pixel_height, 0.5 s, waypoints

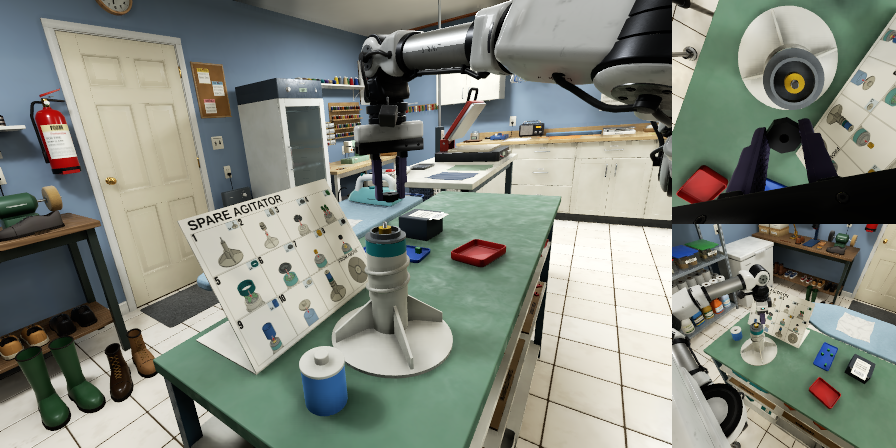R 87 127 594, -1 100 0, -99 -1 -10, 29. Base. Camera 403, -3 29 96, 100 9 0

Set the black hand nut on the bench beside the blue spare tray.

R414186247500556500495 B500500500
